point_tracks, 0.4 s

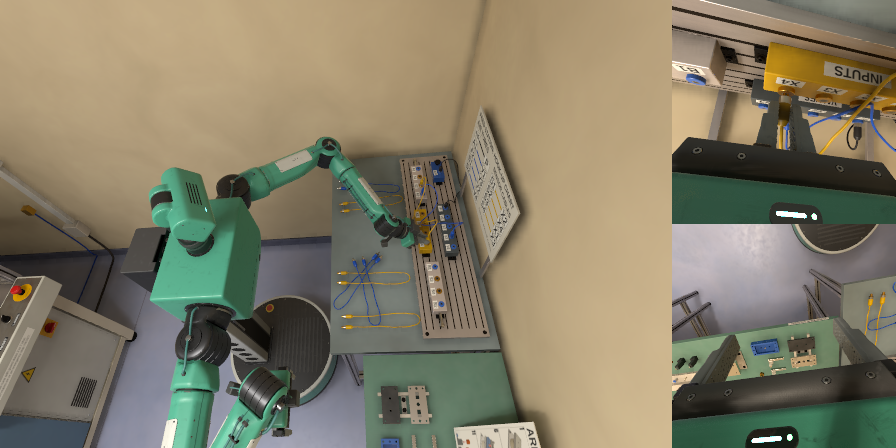R -116 440 843, 12 54 83, 0 -84 55, 110. L 355 61 1369, 82 28 50, -4 -84 55, 13. Base. Camera 1298, -12 -55 -83
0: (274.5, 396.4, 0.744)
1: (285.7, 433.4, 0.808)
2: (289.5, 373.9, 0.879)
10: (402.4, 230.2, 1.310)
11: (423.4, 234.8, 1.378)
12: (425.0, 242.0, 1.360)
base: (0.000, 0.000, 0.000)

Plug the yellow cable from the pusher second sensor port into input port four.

0: (275.0, 396.3, 0.744)
1: (286.1, 433.4, 0.808)
2: (289.9, 373.9, 0.879)
10: (402.6, 232.0, 1.323)
11: (423.5, 238.1, 1.388)
12: (424.4, 242.3, 1.377)
base: (0.000, 0.000, -0.001)
